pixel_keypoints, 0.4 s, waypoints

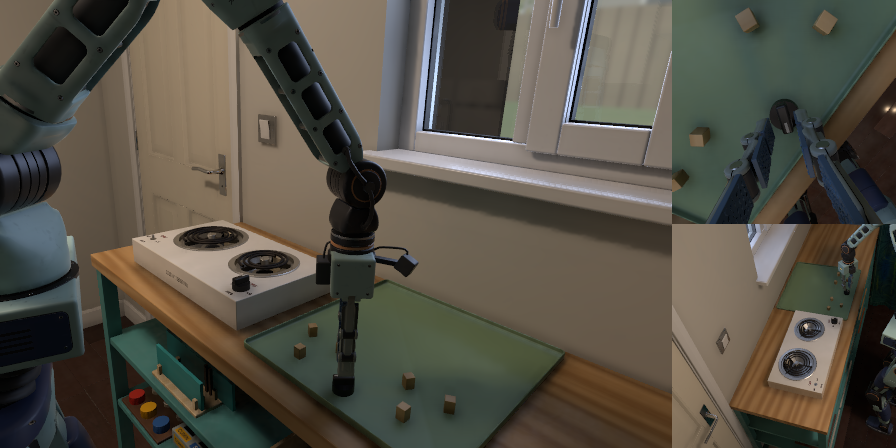R 15 207 701, -4 95 30, 4 30 -95, 25. Base. Camera 470, 4 -95 -30

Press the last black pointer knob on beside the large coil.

R512616511 B500500500
